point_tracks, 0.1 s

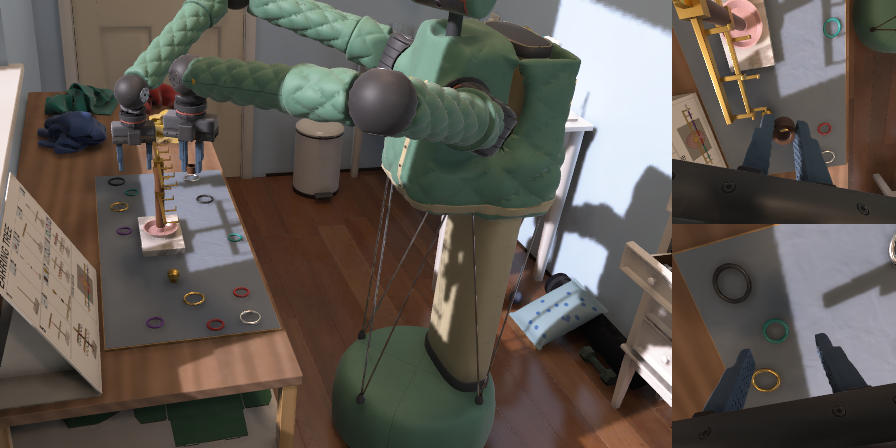R -544 -159 2014, -9 87 48, 95 -7 30, 62. L -321 -129 1655, -8 87 48, 99 11 -4, 21. Base. Camera 973, 8 -87 -49
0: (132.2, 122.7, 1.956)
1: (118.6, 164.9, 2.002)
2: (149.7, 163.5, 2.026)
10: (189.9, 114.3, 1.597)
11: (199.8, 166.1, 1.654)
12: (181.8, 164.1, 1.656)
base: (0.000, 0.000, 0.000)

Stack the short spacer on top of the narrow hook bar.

0: (132.0, 122.9, 1.957)
1: (118.5, 165.1, 2.003)
2: (149.6, 163.7, 2.027)
10: (175.2, 101.3, 1.623)
11: (180.8, 152.2, 1.680)
12: (172.1, 151.2, 1.681)
